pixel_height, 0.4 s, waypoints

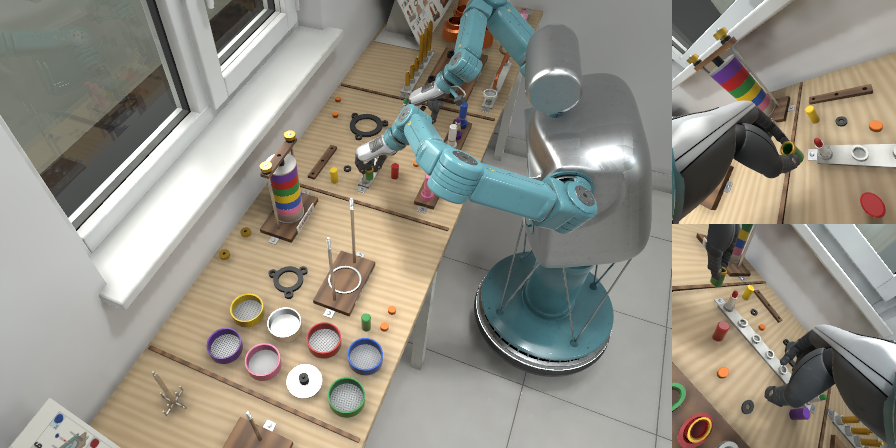R 193 1059 1279, 0 100 0, -97 -1 24, 25, tips 15 19 124, 15 75 125, 6 43 74. L 35 1079 1106, -3 99 16, 99 1 16, 7, tips 16 -31 124, 15 -62 125, 6 -43 65. Base. Camera 1177, -4 76 64, 100 5 0

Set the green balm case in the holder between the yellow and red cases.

R411103112500496500501t500500500i500500500m500500500 L400158100500523499493t501486496i502513496m500499499 B500500500
